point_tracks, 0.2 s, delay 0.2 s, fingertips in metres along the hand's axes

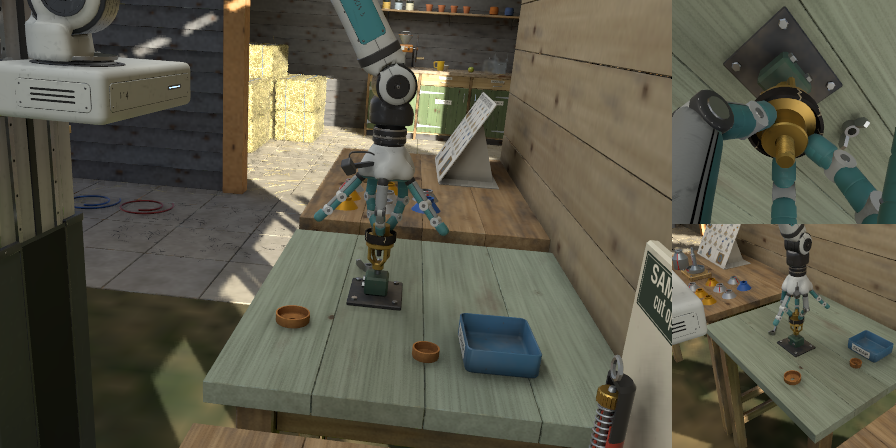R 85 0 1165, -6 95 30, 19 -28 94, 29, tips 0 -22 147, 111 -36 131, 13 19 147, -13 18 147, -111 -36 131. Base. Camera 483, 6 -95 -30
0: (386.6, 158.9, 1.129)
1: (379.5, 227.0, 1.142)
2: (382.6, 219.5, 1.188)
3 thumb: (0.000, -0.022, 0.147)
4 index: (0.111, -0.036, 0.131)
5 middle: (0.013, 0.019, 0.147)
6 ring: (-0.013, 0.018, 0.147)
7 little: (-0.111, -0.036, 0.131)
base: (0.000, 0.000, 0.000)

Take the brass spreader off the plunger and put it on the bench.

0: (386.6, 155.9, 1.127)
1: (380.1, 223.0, 1.147)
2: (382.2, 218.0, 1.178)
3 thumb: (0.000, -0.015, 0.144)
4 index: (0.102, -0.033, 0.138)
5 middle: (0.009, 0.013, 0.144)
6 ring: (-0.010, 0.013, 0.144)
7 little: (-0.102, -0.033, 0.138)
